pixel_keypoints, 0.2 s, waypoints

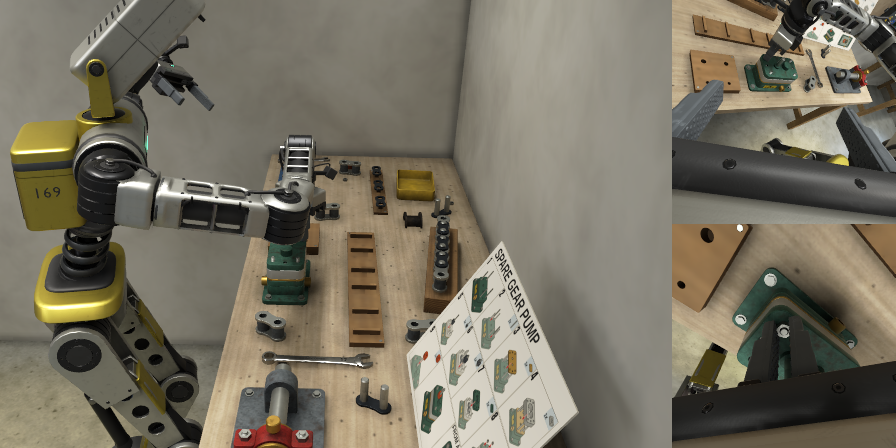R -82 23 1502, -2 88 47, 79 31 -53, 12. L -338 -291 1554, 68 69 -25, -39 5 -92, 110. Base. Camera 826, 2 -88 -47

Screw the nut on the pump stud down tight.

R464443500464510499463517499 L326270500 B500500500
